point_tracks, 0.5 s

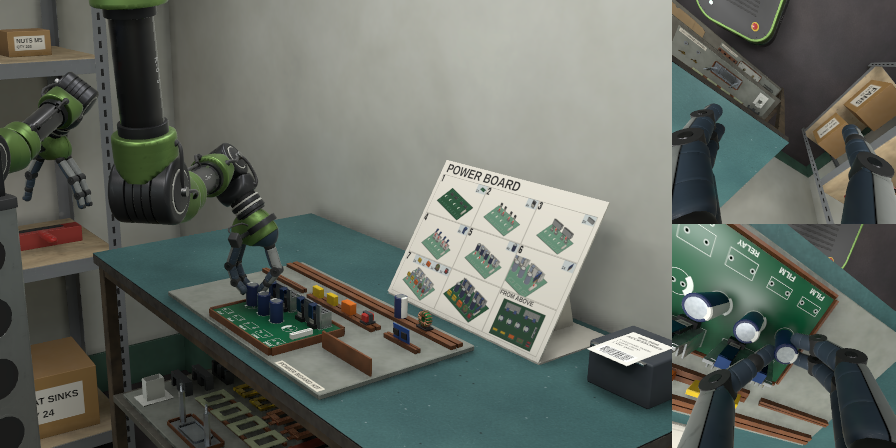R -158 119 1705, -5 95 30, -94 -14 31, 14, tips 0 -16 144, 12 16 146, -12 14 146. L -603 -57 1913, 0 96 28, -94 -10 34, 126, tips 0 75 145, 12 -74 147, -12 -74 147. Base. Camera 654, 0 -96 -28
0: (254.1, 225.6, 1.670)
1: (260.9, 286.7, 1.700)
2: (244.6, 283.7, 1.710)
3: (0.000, -0.016, 0.144)
4: (0.012, 0.016, 0.146)
5: (-0.012, 0.014, 0.146)
10: (49.6, 141.7, 1.880)
11: (26.9, 193.7, 1.938)
12: (83.2, 199.7, 1.889)
13: (0.000, 0.075, 0.145)
14: (0.012, -0.074, 0.147)
15: (-0.012, -0.074, 0.147)
base: (0.000, 0.000, 0.000)

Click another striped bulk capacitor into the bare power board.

0: (253.9, 232.1, 1.673)
1: (257.3, 292.4, 1.705)
2: (247.7, 290.6, 1.711)
3: (0.000, 0.002, 0.137)
4: (0.012, -0.001, 0.139)
5: (-0.012, -0.002, 0.139)
10: (49.8, 141.7, 1.880)
11: (27.0, 193.7, 1.938)
12: (83.4, 199.7, 1.889)
base: (0.000, 0.000, 0.001)
